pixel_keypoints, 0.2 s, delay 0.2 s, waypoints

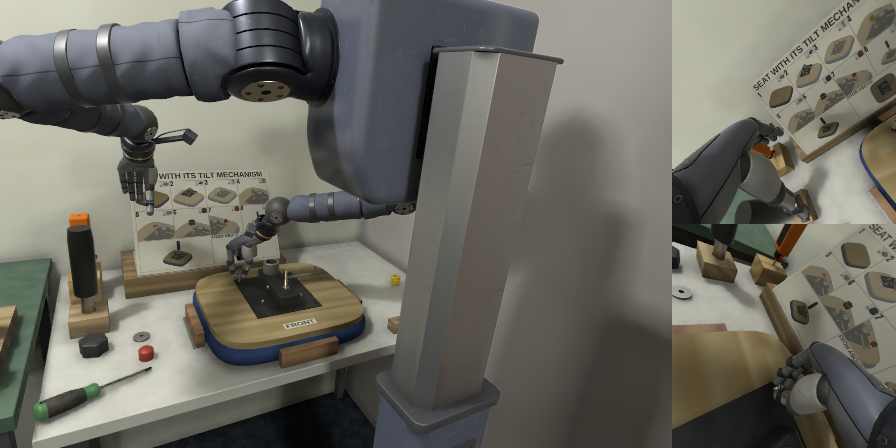R -261 136 1125, -8 95 31, -92 -19 34, 2, tips 14 38 124, 24 54 125, 6 56 126, -10 41 60, -21 40 55. L -444 -48 974, -8 95 31, 47 31 -82, 96, tips 15 12 123, 21 -106 124, 4 -106 125, -13 -107 122, -28 -104 102. Base. Camera 589, 8 -95 -31

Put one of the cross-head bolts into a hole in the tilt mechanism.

R404512501406574502403572500t500504499i500498500m500498499r500500500l500500500 L309392500314478500310459500 B500500500
